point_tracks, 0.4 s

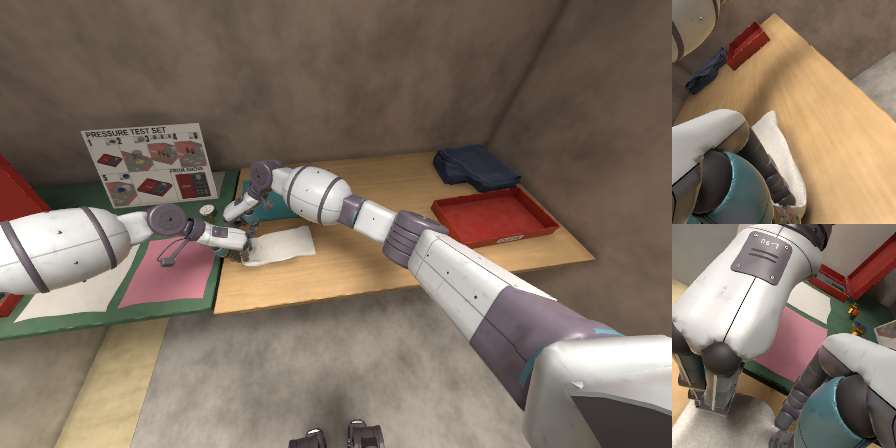R -313 36 803, -2 71 71, -99 8 -11, 0, tips 22 46 152, 25 69 153, 9 56 79. L -306 110 754, 1 56 83, -97 20 -13, 0, tips 22 -44 154, 25 -65 155, 9 -56 78. Base. Camera 700, 0 -64 -77
0: (235.8, 207.4, 0.718)
1: (248.5, 233.1, 0.804)
2: (242.6, 233.6, 0.802)
3: (0.022, 0.046, 0.152)
4: (0.025, 0.069, 0.153)
5: (0.009, 0.056, 0.079)
10: (227.3, 237.9, 0.654)
11: (238.7, 257.1, 0.752)
12: (244.9, 255.7, 0.755)
13: (0.022, -0.044, 0.154)
14: (0.025, -0.065, 0.155)
15: (0.009, -0.056, 0.078)
base: (0.000, 0.000, 0.000)

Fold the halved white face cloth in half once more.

0: (237.2, 210.6, 0.731)
1: (249.7, 235.5, 0.817)
2: (243.8, 236.0, 0.815)
3: (0.022, 0.056, 0.149)
4: (0.026, 0.059, 0.150)
10: (227.7, 239.4, 0.658)
11: (239.0, 258.2, 0.757)
12: (245.2, 256.9, 0.759)
13: (0.023, -0.063, 0.148)
14: (0.028, -0.049, 0.149)
